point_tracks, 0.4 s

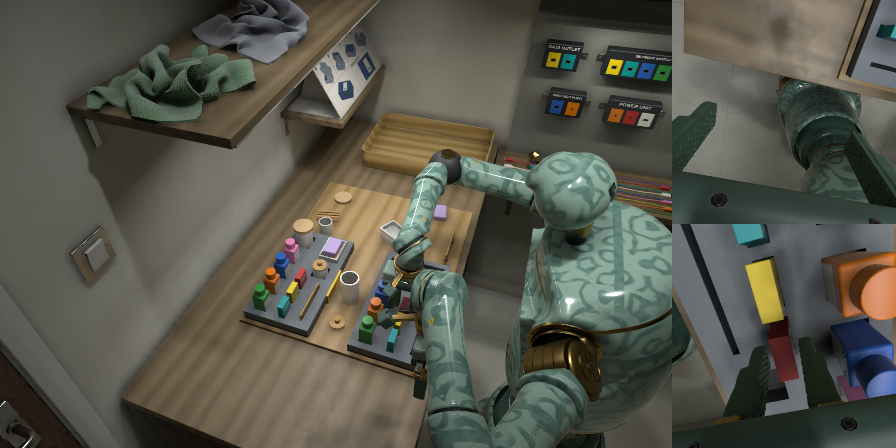R 173 199 1232, 3 73 68, -93 -23 29, 26. L 174 269 931, 3 74 67, 37 -63 68, 110. Base. Camera 1058, -3 -74 -67
0: (407.2, 270.1, 1.151)
1: (412.8, 304.7, 1.225)
2: (394.9, 299.5, 1.239)
10: (432.8, 326.7, 0.851)
11: (434.3, 337.7, 0.976)
12: (417.8, 394.5, 0.887)
base: (0.000, 0.000, 0.000)

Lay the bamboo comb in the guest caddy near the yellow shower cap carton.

0: (420.6, 238.5, 1.157)
1: (425.3, 274.9, 1.232)
2: (407.3, 270.1, 1.245)
10: (432.9, 326.6, 0.851)
11: (434.3, 337.6, 0.976)
12: (417.8, 394.4, 0.887)
